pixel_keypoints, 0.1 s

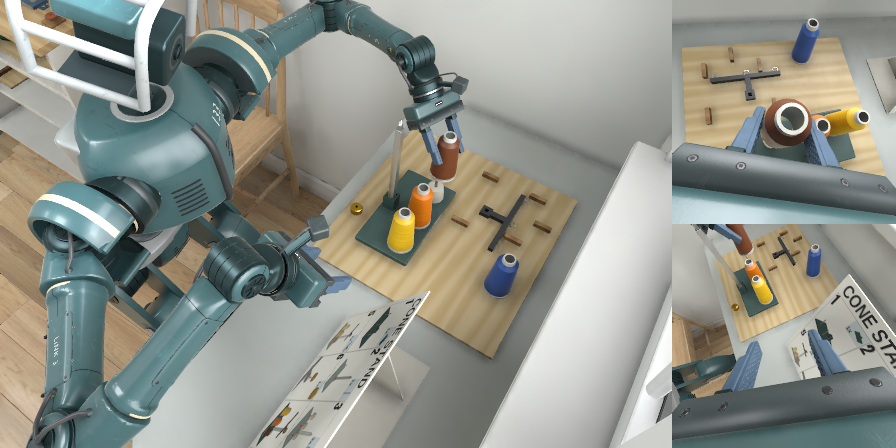R -13 67 819, 50 6 86, 67 60 -44, 60. L 231 -147 1121, 36 88 31, -84 45 -31, 48. Base. Camera 1770, -1 -58 -81

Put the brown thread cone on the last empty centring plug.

R444565500 L588311512595401513617382512 B500500500
